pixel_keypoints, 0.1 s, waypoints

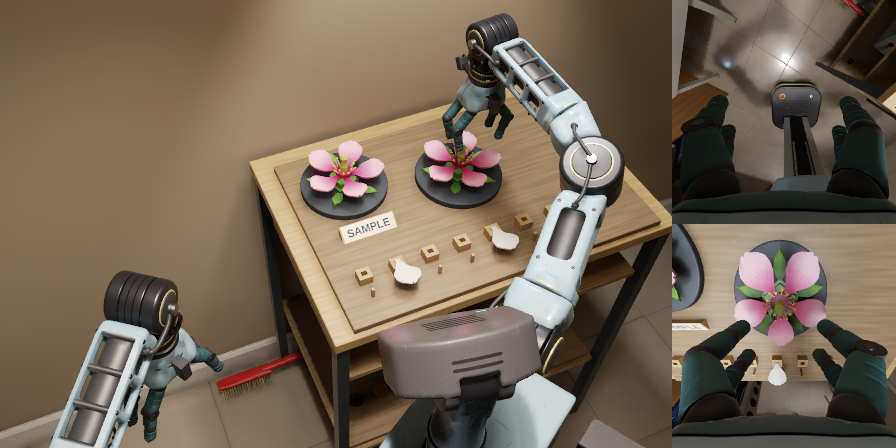R 267 -175 1420, 1 64 76, 93 -30 24, 69, tips 19 -43 131, 19 42 131, -19 42 131, -19 -42 131. L -227 235 1041, 1 65 76, 61 -61 51, 112, tips 19 66 131, 19 -66 131, -19 -66 131, -19 66 131. Base. Camera 1132, -1 -65 -76

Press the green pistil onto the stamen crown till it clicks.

R662278480630363481673343482t500500500i500500500m500501500r500500500 L323681500372698500305799500t500500500r500500500 B500500500
